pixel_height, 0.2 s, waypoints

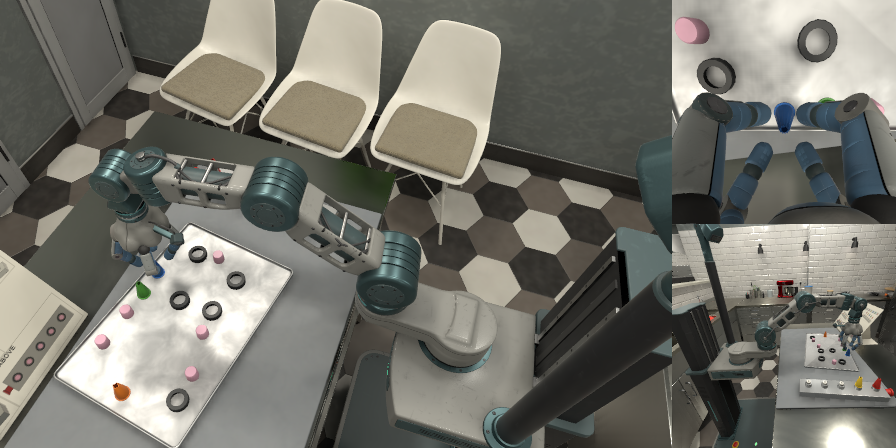R -349 908 584, 0 100 0, -95 0 -32, 42, tips 0 -30 157, 30 0 157, 0 30 157, -30 0 157. Base. Camera 993, 4 79 61, 100 -5 0

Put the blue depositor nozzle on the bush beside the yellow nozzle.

R156264054500500500499t500500500i501500500m500500500r500500500 B500500500
